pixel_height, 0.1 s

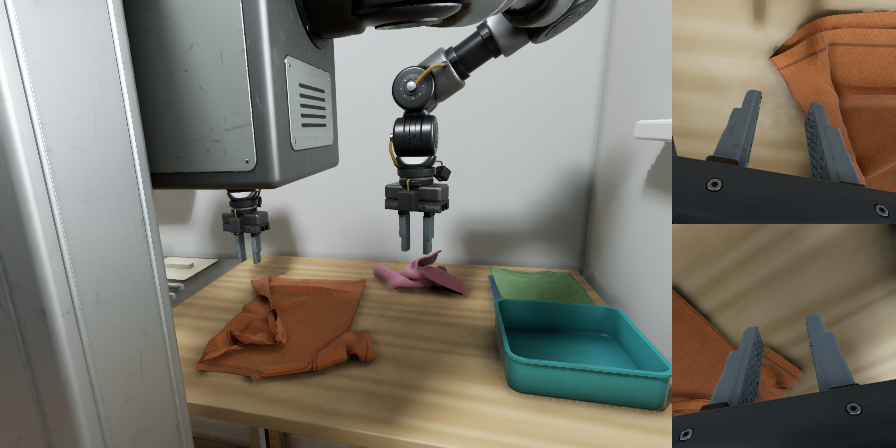R 146 225 718, 0 100 -1, 81 -1 -59, 34. L -238 307 943, 0 100 0, 91 0 -41, 35. Base. Camera 388, -1 24 97, 100 5 0

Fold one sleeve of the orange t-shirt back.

R415245162 L249257079500491500500
